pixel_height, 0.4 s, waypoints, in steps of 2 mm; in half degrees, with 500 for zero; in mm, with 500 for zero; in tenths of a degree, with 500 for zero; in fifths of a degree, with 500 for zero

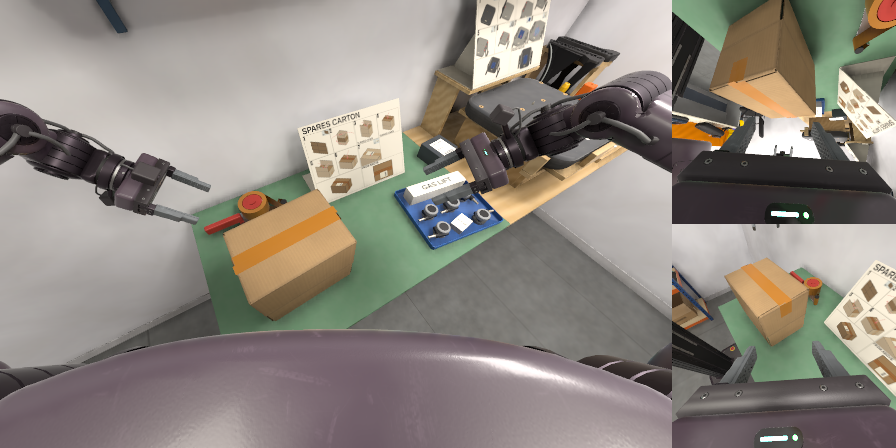R 219 372 344, -76 65 1, 1 0 100, 80. L -303 392 306, 77 64 1, -1 0 100, 80. Base. Head 0 57. Camera 1491, 0 84 54, 100 0 0

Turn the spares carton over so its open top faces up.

R434183559500500500500 L198201550500500500500 B511444594
